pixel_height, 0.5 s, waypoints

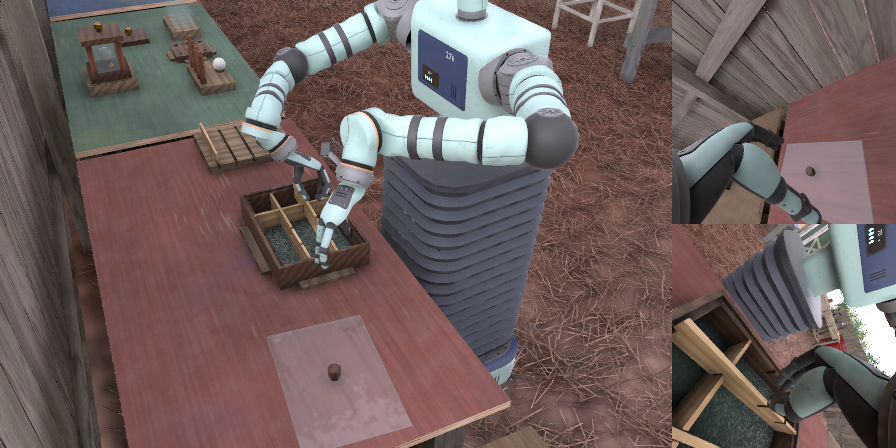R -59 818 1161, 7 93 -35, 98 -1 18, 14, tips 13 28 103, 18 53 104, 4 56 105. L -6 690 830, 0 100 0, 45 0 89, 81, tips 13 10 103, 18 -89 104, 3 -90 105. Base. Camera 922, 0 61 79, 100 0 0

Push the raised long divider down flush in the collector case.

R315200104507569499510t499493502i500504501m500501501 L333244233500501500500 B500501500
